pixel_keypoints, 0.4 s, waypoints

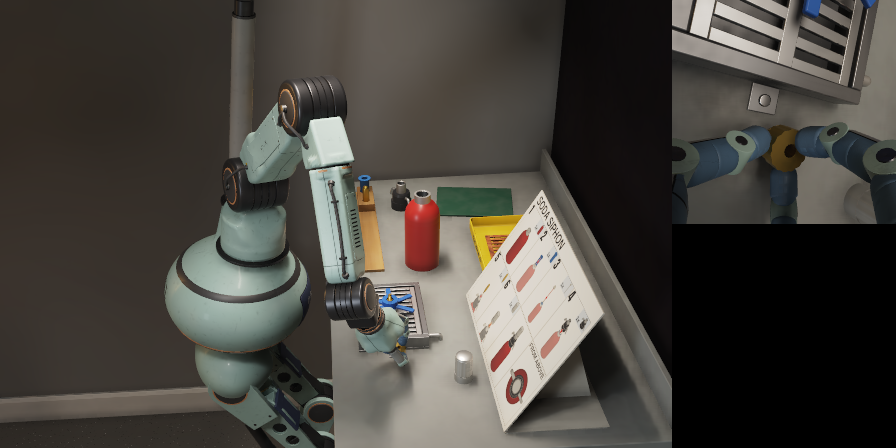R 123 249 1655, 39 46 80, 92 -13 -37, 19, tips 0 -18 146, 15 8 145, -15 8 146. Base. Camera 1124, -5 -85 -52

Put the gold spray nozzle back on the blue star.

R555652486554696484566698490t500511495i488494493m514490492 B500500500
